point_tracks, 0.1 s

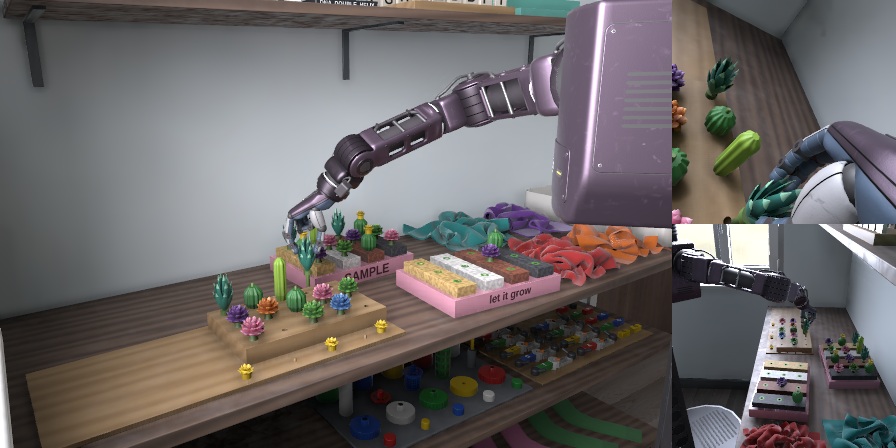R -58 46 1063, 2 97 25, -98 -4 22, 26, tips 12 19 104, 20 57 105, 5 58 105, -8 33 49, -18 34 44. Base. Camera 1227, -2 -97 -26
0: (302.7, 185.4, 1.032)
1: (316.6, 247.4, 1.058)
2: (293.5, 246.3, 1.068)
3: (0.012, 0.019, 0.104)
4: (0.020, 0.057, 0.105)
5: (0.005, 0.058, 0.105)
6: (-0.008, 0.033, 0.049)
7: (-0.018, 0.034, 0.044)
base: (0.000, 0.000, 0.000)

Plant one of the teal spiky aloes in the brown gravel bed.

0: (320.9, 170.2, 1.041)
1: (330.5, 231.9, 1.068)
2: (314.9, 231.2, 1.075)
3: (0.014, 0.034, 0.100)
4: (0.019, 0.050, 0.103)
5: (0.005, 0.050, 0.102)
6: (-0.008, 0.034, 0.048)
7: (-0.017, 0.034, 0.044)
